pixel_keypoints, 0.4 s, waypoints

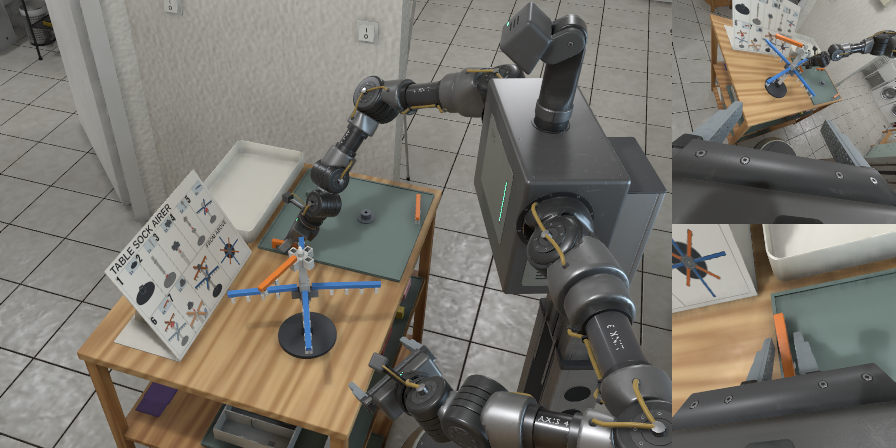R -144 56 1993, -53 53 66, 29 -62 73, 28. L 80 249 1216, -34 -11 93, 76 -62 20, 110. Base. Camera 1368, -1 -76 -65

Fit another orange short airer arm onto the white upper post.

R470494499448529504450523494 L574744500 B500500500
